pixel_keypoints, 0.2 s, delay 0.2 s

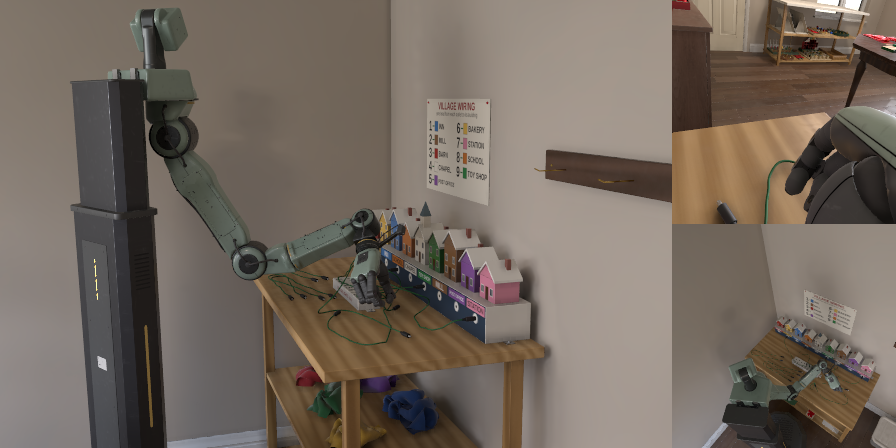R 132 215 1957, 38 92 -10, -45 9 -89, 17, tips 22 31 129, 23 82 130, 8 52 89, -13 48 80. Base. Camera 613, -2 -99 -17

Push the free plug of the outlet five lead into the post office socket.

R533576497556636498550641498m500500500r500500500 B500500500
